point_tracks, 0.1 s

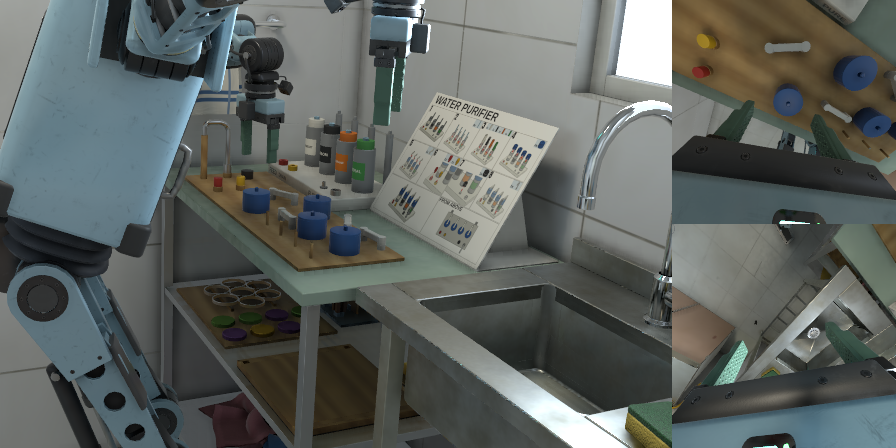R 69 -153 1199, -7 96 28, 19 -27 95, 110. L -164 -151 1928, -5 95 29, 65 25 -72, 80. Base. Camera 543, 6 -96 -28
0: (394.7, 15.2, 1.165)
1: (380.2, 115.4, 1.137)
2: (393.3, 101.0, 1.260)
10: (259.4, 96.1, 1.893)
11: (272.0, 156.9, 1.892)
12: (244.4, 147.6, 1.964)
base: (0.000, 0.000, 0.000)

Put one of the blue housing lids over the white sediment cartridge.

0: (394.8, 15.2, 1.165)
1: (380.3, 115.3, 1.137)
2: (393.4, 101.0, 1.260)
10: (256.1, 111.2, 1.886)
11: (268.8, 172.2, 1.885)
12: (241.0, 162.5, 1.956)
